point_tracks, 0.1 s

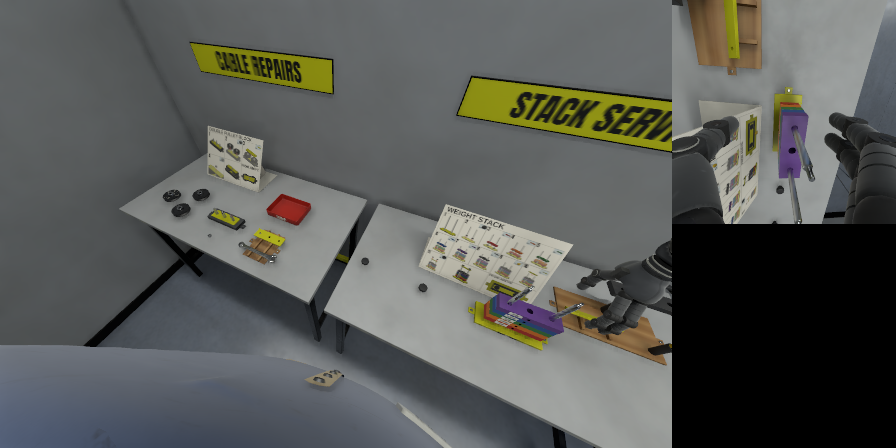R 750 236 657, -7 70 71, -43 62 -66, 119, tips 0 -72 178, 15 69 179, -15 68 179. Base. Camera 890, -1 -66 -75
0: (632.1, 282.4, 0.572)
1: (583.9, 284.6, 0.702)
2: (598.9, 325.1, 0.611)
3: (0.000, -0.072, 0.178)
4: (0.015, 0.069, 0.179)
5: (-0.015, 0.068, 0.179)
base: (0.000, 0.000, 0.000)

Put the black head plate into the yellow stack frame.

0: (656.0, 277.7, 0.565)
1: (602.8, 281.0, 0.695)
2: (620.9, 321.2, 0.604)
3: (0.000, -0.070, 0.178)
5: (-0.015, 0.069, 0.178)
base: (0.000, 0.000, -0.001)
